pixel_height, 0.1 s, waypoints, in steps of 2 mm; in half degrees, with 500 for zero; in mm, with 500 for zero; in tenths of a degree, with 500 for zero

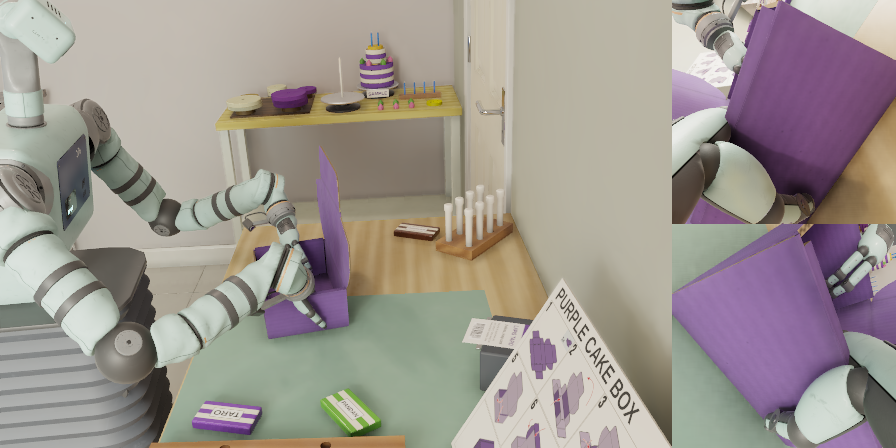R -87 717 1197, 38 93 1, -4 1 100, 3, tips 7 29 103, 15 44 103, 4 47 104. L -125 709 1412, 39 91 -12, -19 20 96, 22, tips 12 -21 104, 17 -54 104, 4 -57 104. Base. Camera 1533, -3 40 92, 100 8 0

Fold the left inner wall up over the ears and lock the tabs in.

R320325403500499499497t508528486i501487493m500494497 L305270408502501498478t503480494i500508498m500504499 B500500500
